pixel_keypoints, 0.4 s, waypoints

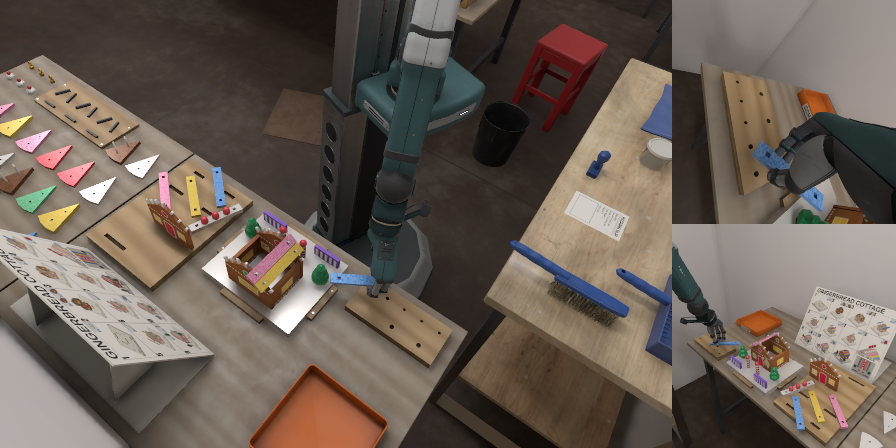R 86 124 1006, -19 49 85, -4 86 -51, 18, tips 15 30 124, 22 62 125, 5 63 125. Base. Camera 941, 7 -61 -79

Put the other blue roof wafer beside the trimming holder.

R561549532552586520551599525t502516496i499490497m499495498 B500500500
